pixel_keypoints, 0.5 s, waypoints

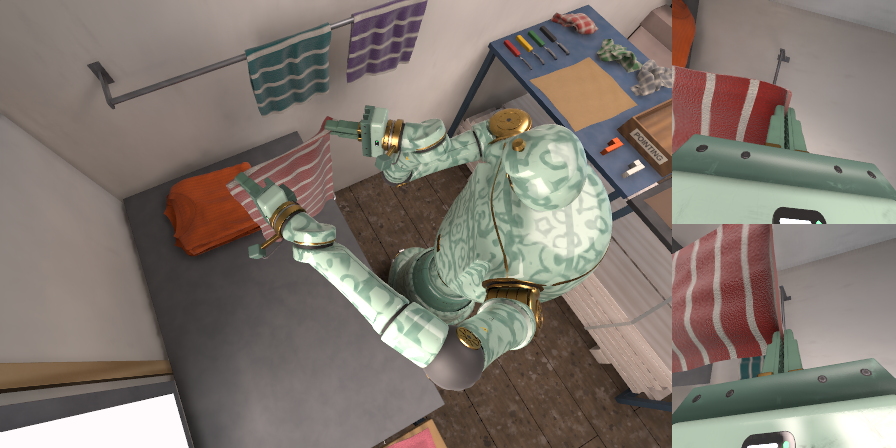R -10 -211 733, -96 -19 21, -12 -40 -91, 3. L -189 -89 686, -72 -58 37, -9 -45 -89, 3. Base. Camera 1996, 1 -37 -93

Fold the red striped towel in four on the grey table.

R548366500495359496494352504 L446484500405431504408438496 B500500500
